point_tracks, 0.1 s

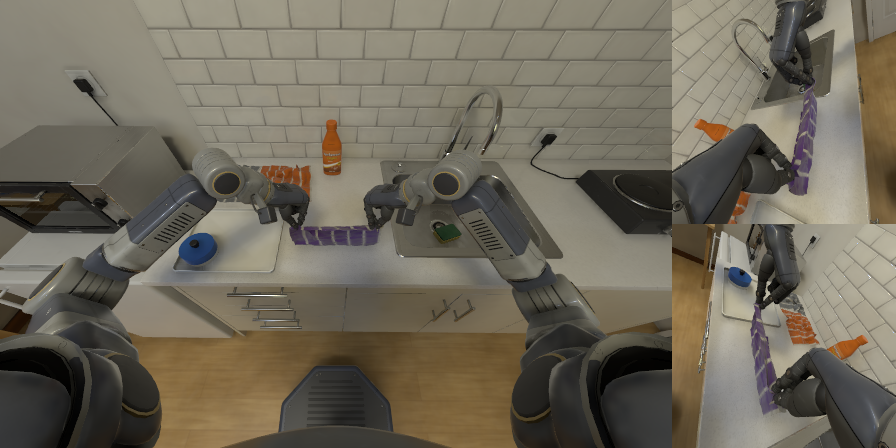R 102 -2 577, 0 62 79, -78 -49 39, 0, tips 14 40 125, 25 49 125, 5 50 125, -10 43 56, -22 42 51. L -99 -4 577, 0 62 79, -78 49 -38, 0, tips 15 -40 125, 16 -53 126, 6 -45 63, -10 -43 56, -22 -42 51. Base. Head 0 52. Camera 1541, 0 -62 -78
0: (382.1, 187.9, 0.483)
1: (377.7, 224.3, 0.573)
2: (371.1, 220.5, 0.581)
3: (0.014, 0.040, 0.125)
4: (0.025, 0.049, 0.125)
5: (0.005, 0.050, 0.125)
6: (-0.010, 0.043, 0.056)
7: (-0.022, 0.042, 0.051)
10: (289.2, 186.9, 0.483)
11: (293.4, 223.5, 0.574)
12: (300.0, 219.7, 0.581)
13: (0.015, -0.040, 0.125)
14: (0.016, -0.053, 0.126)
15: (0.006, -0.045, 0.063)
16: (-0.010, -0.043, 0.056)
17: (-0.022, -0.042, 0.051)
base: (0.000, 0.000, 0.000)
head: (-0.001, 0.900)

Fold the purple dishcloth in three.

0: (381.7, 196.8, 0.487)
1: (377.5, 231.6, 0.578)
2: (370.9, 227.7, 0.585)
3: (0.018, 0.072, 0.110)
4: (0.019, 0.034, 0.119)
5: (0.004, 0.037, 0.117)
6: (-0.011, 0.042, 0.056)
7: (-0.021, 0.041, 0.052)
10: (289.5, 196.0, 0.488)
11: (293.5, 230.9, 0.578)
12: (300.1, 227.1, 0.586)
13: (0.018, -0.071, 0.110)
14: (0.023, -0.022, 0.110)
17: (-0.021, -0.041, 0.051)
